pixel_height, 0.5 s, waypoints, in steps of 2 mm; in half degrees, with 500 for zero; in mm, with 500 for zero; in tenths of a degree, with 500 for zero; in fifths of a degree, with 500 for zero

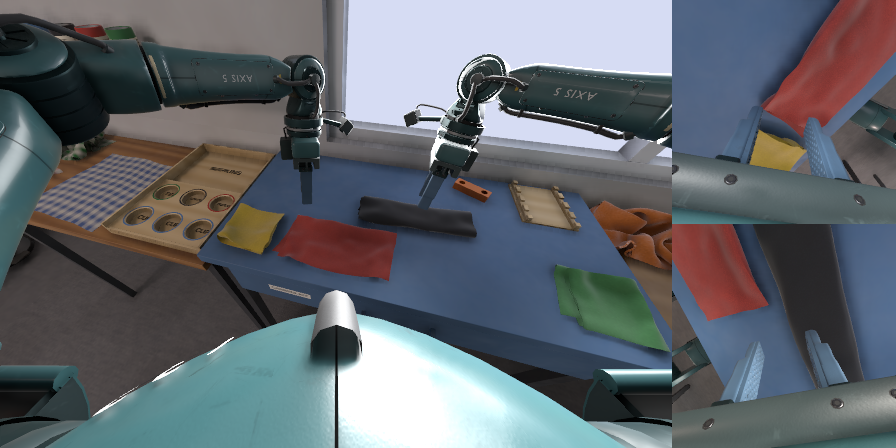R 186 314 350, -19 96 -19, 35 24 91, 44. L -65 321 372, -4 97 -25, 17 -24 -96, 44. Base. Head 0 49. Camera 1209, 0 75 66, 100 0 0

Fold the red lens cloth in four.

R461187448524521505505 L320207439514436507504 B500500500
